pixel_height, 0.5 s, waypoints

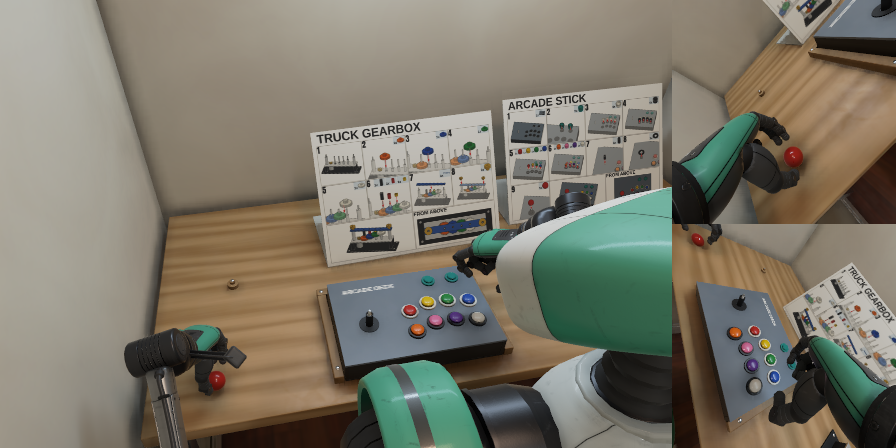R 254 663 634, 0 100 0, -78 0 63, 29, tips 16 17 107, 16 77 107, 6 44 75, -10 40 66, -21 39 60. L -233 750 515, 0 100 -1, -8 -1 -100, 47, tips 15 -16 124, 23 -79 126, 6 -78 125, -10 -41 66, -22 -39 59. Base. Camera 789, -1 63 78, 100 2 0

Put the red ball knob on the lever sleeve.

R483284126500500500499t499500500i500500500m499500500r500500500l500500500 L214377023500500500495t500498501i500503500m500502500r500500500l500500501 B500500500
